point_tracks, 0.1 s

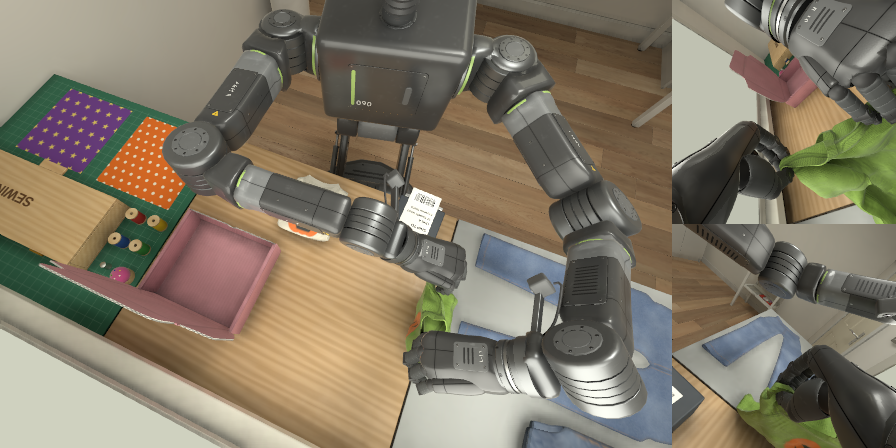R 198 85 581, 26 42 87, 94 12 -33, 0, tips 14 45 122, 22 56 126, 3 56 125, -13 48 122, -27 51 110. L 147 222 487, -10 58 81, 97 25 -6, 0, tips 17 -43 122, 22 -58 126, 4 -56 124, -13 -52 122, -27 -54 110. Base. Camera 779, -1 -37 -93
0: (441.8, 245.2, 0.476)
1: (433.2, 266.5, 0.584)
2: (444.1, 268.2, 0.577)
3: (0.014, 0.045, 0.122)
4: (0.022, 0.056, 0.126)
5: (0.003, 0.056, 0.125)
6: (-0.013, 0.048, 0.122)
7: (-0.027, 0.051, 0.110)
10: (459.0, 341.9, 0.389)
11: (432.7, 363.1, 0.486)
12: (420.4, 359.7, 0.487)
13: (0.017, -0.043, 0.122)
14: (0.022, -0.058, 0.126)
15: (0.004, -0.056, 0.124)
16: (-0.013, -0.052, 0.122)
17: (-0.027, -0.054, 0.110)
base: (0.000, 0.000, 0.000)

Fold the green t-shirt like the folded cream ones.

0: (417.3, 243.0, 0.503)
1: (413.9, 263.8, 0.610)
2: (424.1, 265.4, 0.604)
3: (0.020, 0.073, 0.107)
4: (0.020, 0.034, 0.116)
5: (0.004, 0.045, 0.120)
10: (424.8, 333.0, 0.420)
11: (407.5, 354.5, 0.516)
12: (396.0, 351.2, 0.518)
13: (0.016, -0.053, 0.118)
14: (0.020, -0.048, 0.122)
15: (0.004, -0.054, 0.123)
